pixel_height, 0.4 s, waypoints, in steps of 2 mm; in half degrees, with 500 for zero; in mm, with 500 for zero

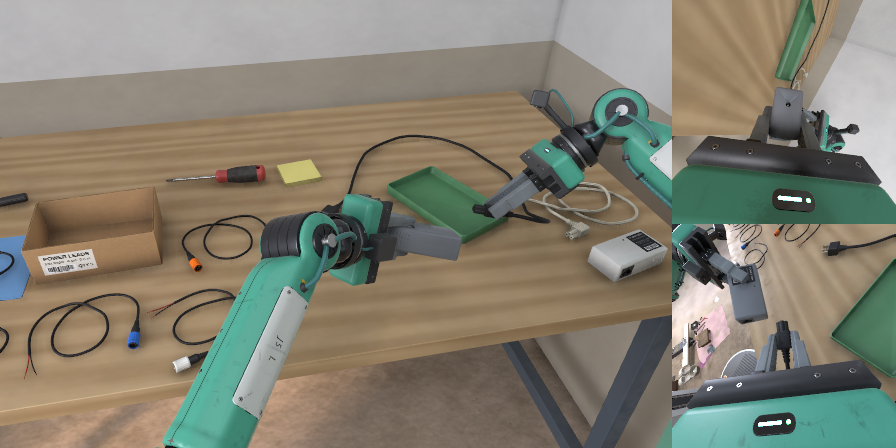R 242 490 698, -76 64 -15, 5 28 96, 21. L 92 493 633, 65 43 63, 20 -89 40, 35. Camera 1417, 0 60 80, 100 1 0

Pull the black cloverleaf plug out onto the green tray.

R483175455524523484479 L401234462500500500465
